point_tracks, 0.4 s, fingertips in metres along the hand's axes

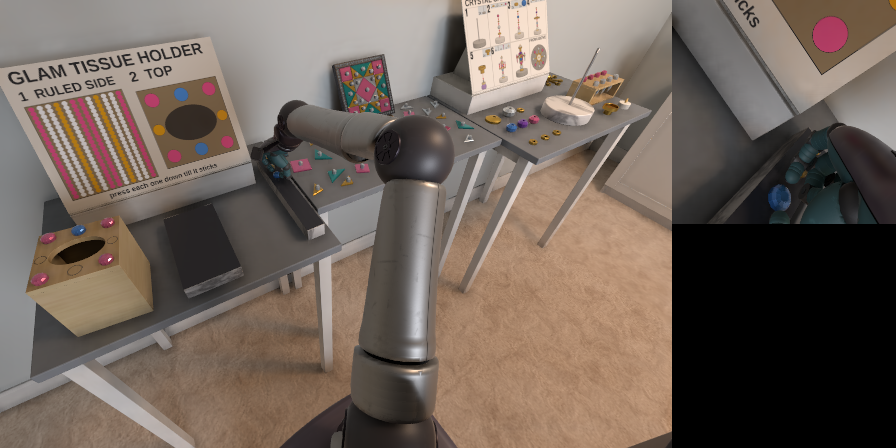R -157 -134 897, 9 62 78, -74 -47 47, 14, tips 17 26 106, 17 68 108, 7 43 74, -10 40 66, -22 39 59. Base. Camera 578, 0 -70 -71
0: (266.0, 137.3, 0.804)
1: (281.3, 176.4, 0.889)
2: (273.0, 171.3, 0.905)
3 thumb: (0.017, 0.026, 0.106)
4 index: (0.017, 0.068, 0.108)
5 middle: (0.007, 0.043, 0.074)
6 ring: (-0.010, 0.040, 0.066)
7 little: (-0.022, 0.039, 0.059)
base: (0.000, 0.000, 0.000)

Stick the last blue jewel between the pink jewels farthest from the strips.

0: (265.9, 139.3, 0.808)
1: (281.2, 178.0, 0.893)
2: (273.0, 173.0, 0.909)
3 thumb: (0.017, 0.027, 0.106)
6 ring: (-0.010, 0.040, 0.065)
7 little: (-0.021, 0.039, 0.059)
